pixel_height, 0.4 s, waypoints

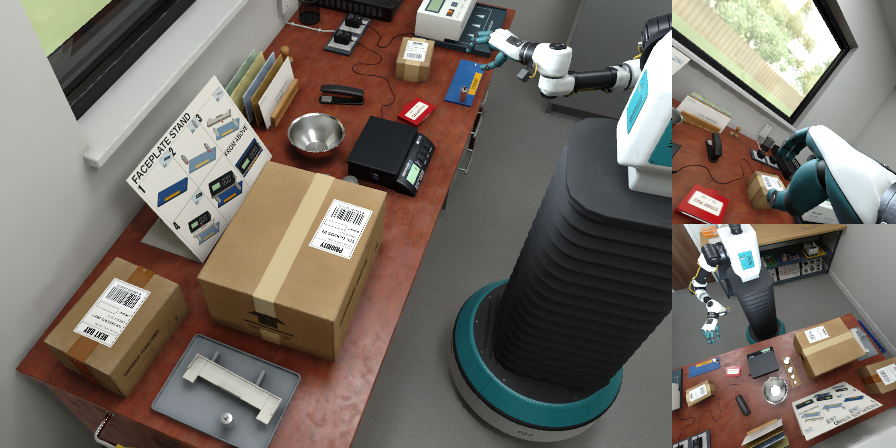R 393 1018 1388, -49 76 42, -57 -65 50, 47, tips 15 16 125, 24 77 125, 6 78 125, -10 40 66, -22 39 59. Base. Camera 1284, -1 79 62, 100 1 0

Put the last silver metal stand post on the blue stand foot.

R477056267501500500501t500500500r500500499l500500500 B521563577
